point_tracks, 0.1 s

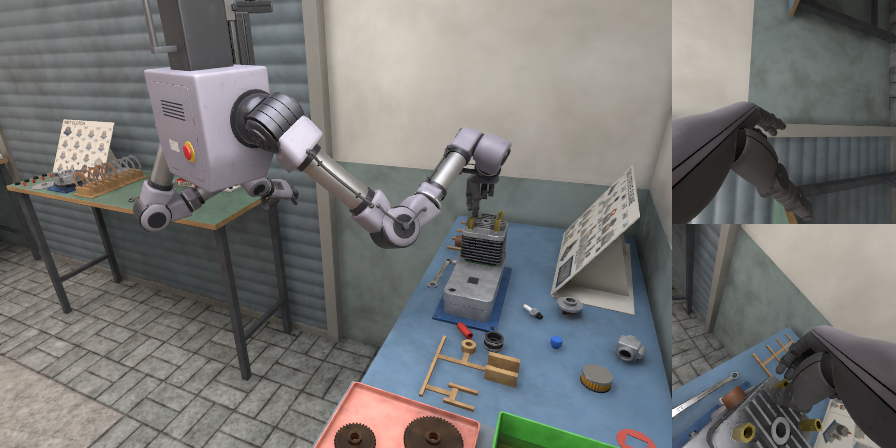R 392 -44 1241, 6 91 42, 12 -42 90, 20, tips 14 29 125, 22 64 126, 5 64 125, -11 40 66, -27 38 60. L -206 -71 1611, -20 42 89, -89 30 -34, 96, tips 15 12 123, 26 -105 124, 5 -106 125, -16 -106 122, -40 -102 103. Base. Camera 707, -6 -91 -42
0: (475.9, 167.1, 1.191)
1: (473.8, 210.3, 1.223)
2: (471.5, 204.9, 1.259)
3: (0.014, 0.029, 0.125)
4: (0.022, 0.064, 0.126)
5: (0.005, 0.064, 0.125)
6: (-0.011, 0.040, 0.066)
7: (-0.027, 0.038, 0.060)
10: (282.4, 188.1, 1.505)
11: (264.6, 208.5, 1.591)
12: (293.8, 199.4, 1.631)
13: (0.015, 0.012, 0.123)
14: (0.026, -0.105, 0.124)
15: (0.005, -0.106, 0.125)
16: (-0.016, -0.106, 0.122)
17: (-0.040, -0.102, 0.103)
base: (0.000, 0.000, 0.000)

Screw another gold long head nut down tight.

0: (478.6, 166.8, 1.187)
1: (476.3, 210.0, 1.220)
2: (474.0, 204.7, 1.254)
3: (0.016, 0.030, 0.124)
5: (0.005, 0.063, 0.125)
6: (-0.012, 0.040, 0.065)
7: (-0.027, 0.038, 0.059)
10: (282.9, 187.9, 1.505)
11: (265.2, 208.3, 1.591)
12: (294.4, 199.3, 1.631)
